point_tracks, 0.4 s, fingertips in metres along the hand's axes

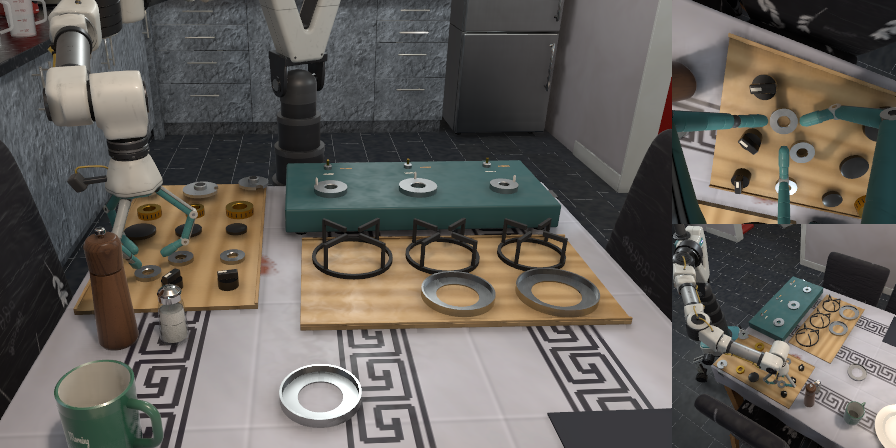R -315 76 1052, 0 90 44, 14 -44 89, 47, tips 0 -30 168, 26 15 168, -26 15 168. Base. Camera 549, 1 -90 -44
0: (136.4, 203.1, 0.999)
1: (138.1, 278.8, 1.022)
2: (154.6, 258.6, 1.082)
3 thumb: (0.000, -0.030, 0.168)
4 index: (0.026, 0.015, 0.168)
5 middle: (-0.026, 0.015, 0.168)
base: (0.000, 0.000, 0.000)

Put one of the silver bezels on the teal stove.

0: (137.7, 213.0, 1.006)
1: (139.3, 288.0, 1.029)
2: (155.7, 267.4, 1.088)
